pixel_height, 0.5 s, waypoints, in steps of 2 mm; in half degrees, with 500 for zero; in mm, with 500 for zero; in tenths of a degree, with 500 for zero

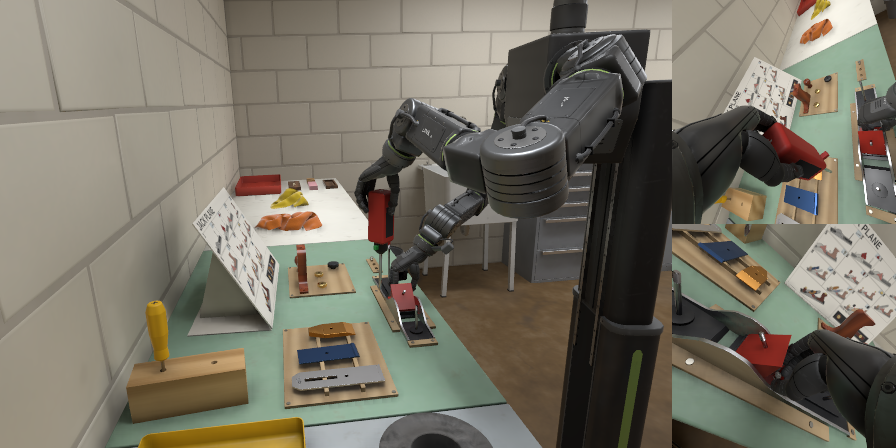R 158 474 1037, 0 100 -7, -100 0 -2, 10, tips 12 28 104, 20 51 106, 6 51 105, -8 34 53, -18 33 48. L 85 217 893, 0 100 0, 73 0 -68, 36, tips 13 -15 104, 18 -63 105, 4 -63 105, -10 -59 102, -24 -58 92. Base. Camera 1357, -1 27 96, 100 3 0

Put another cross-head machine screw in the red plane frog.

R406272466498498500505t500498500i500503499m500502500r500500502l500500502 L380207570500500500486t503457481i499524492m500515495r500506499l500500500 B500500500
